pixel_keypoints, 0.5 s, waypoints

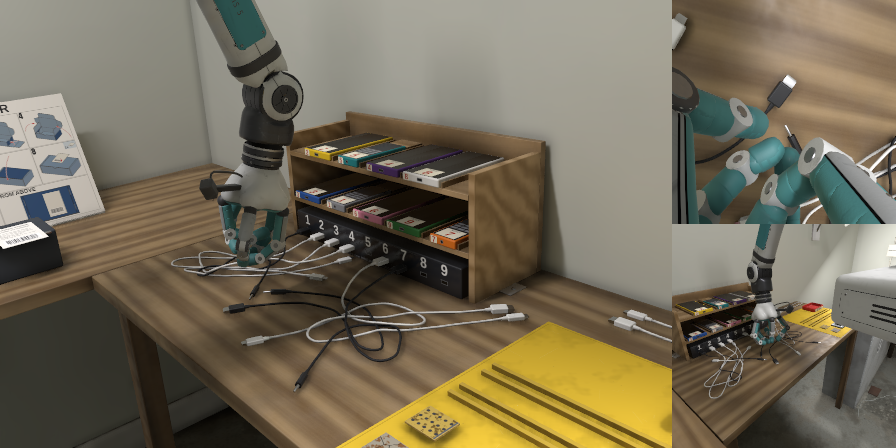R -138 55 999, -19 95 25, 1 -25 97, 28, tips 0 -30 133, -20 7 93, 18 25 133, -2 6 136, -6 -5 137. Base. Camera 459, -7 -94 -34

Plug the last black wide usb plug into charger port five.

R422439500407561498411544502t500500500i500500500m500500500r511481477l521509476 B500500500
